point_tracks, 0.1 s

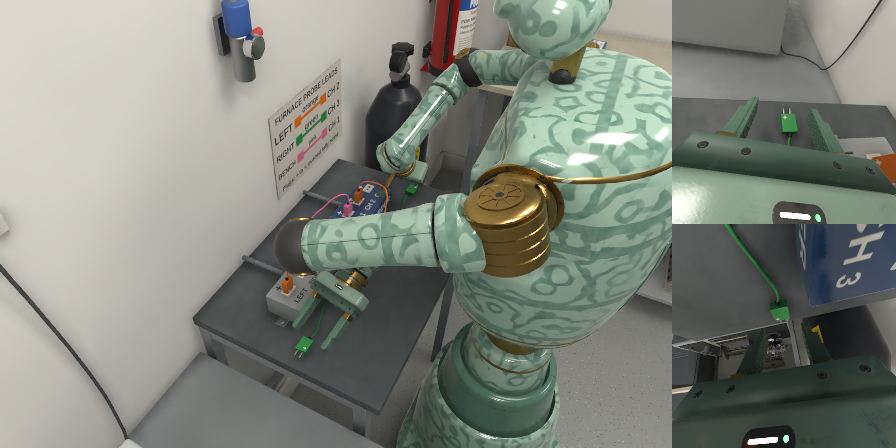R 206 -122 1410, 31 20 93, -88 -32 36, 47. L -48 222 1049, -57 80 -17, -76 -44 49, 69. Base. Camera 1708, -2 -73 -68
0: (402.1, 164.6, 1.299)
1: (422.1, 181.7, 1.398)
2: (399.2, 174.6, 1.422)
10: (345.2, 284.0, 1.070)
11: (295.7, 321.1, 1.070)
12: (327.9, 344.8, 1.027)
base: (0.000, 0.000, 0.000)

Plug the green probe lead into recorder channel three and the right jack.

0: (402.1, 169.1, 1.315)
1: (422.0, 185.8, 1.414)
2: (399.4, 178.9, 1.438)
10: (342.8, 291.1, 1.078)
11: (294.1, 328.3, 1.079)
12: (326.1, 351.8, 1.036)
